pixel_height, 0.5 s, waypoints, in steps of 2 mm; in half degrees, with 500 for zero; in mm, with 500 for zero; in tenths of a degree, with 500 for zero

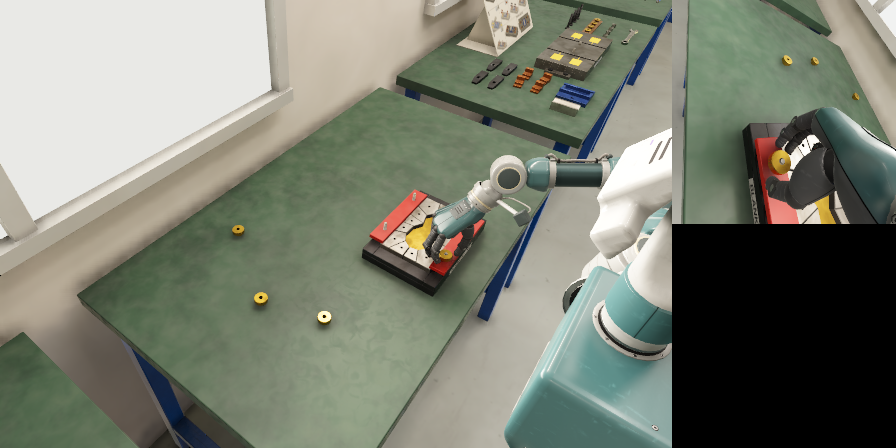R 269 781 727, 0 100 1, -96 0 -27, 37, tips 16 21 124, 24 73 125, 7 73 126, -10 40 66, -21 39 59. Base. Camera 1696, 2 69 72, 100 -2 0

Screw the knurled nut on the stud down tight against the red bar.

R445252458500377500501t500500500i500500500m500500500r500500500l500500500 B500500500
